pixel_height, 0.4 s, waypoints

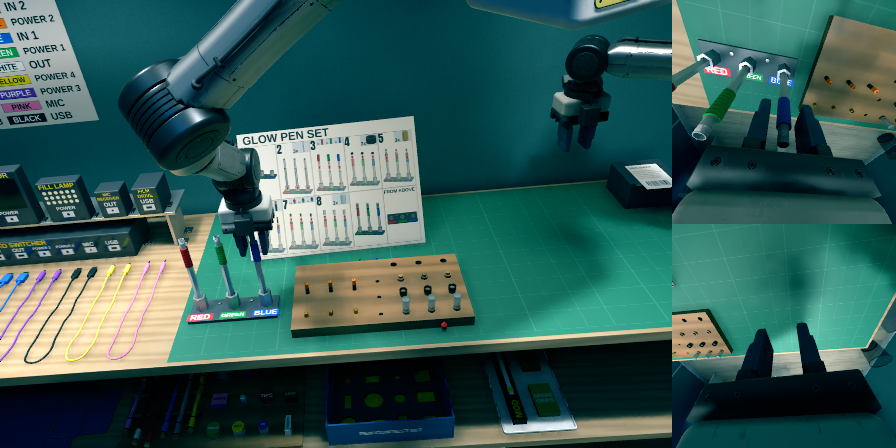R 448 521 1004, 0 100 0, 100 0 9, 32. L -221 607 842, 0 100 0, 100 0 0, 32. Base. Camera 770, -5 56 83, 100 9 0

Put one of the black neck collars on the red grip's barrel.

R573141249 L256228202 B500500500
